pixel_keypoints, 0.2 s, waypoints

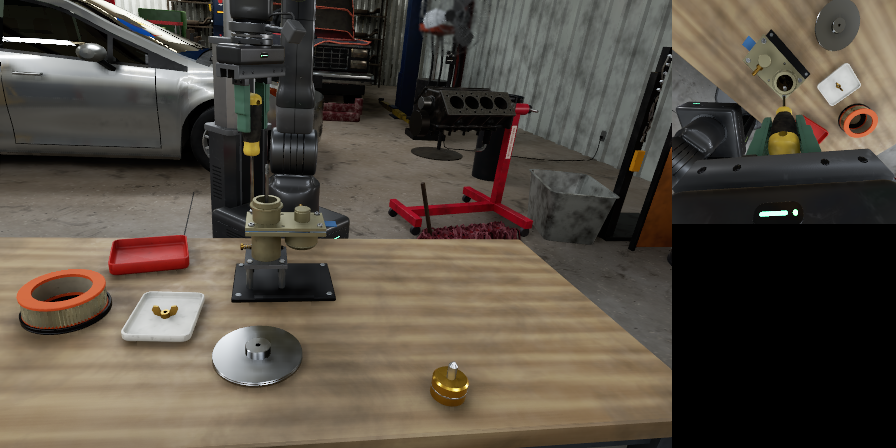R -137 -167 759, -6 92 39, -53 30 -79, 32. Base. Camera 439, 7 -92 -39

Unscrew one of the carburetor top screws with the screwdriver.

R417234504414346500420353507 B500500500
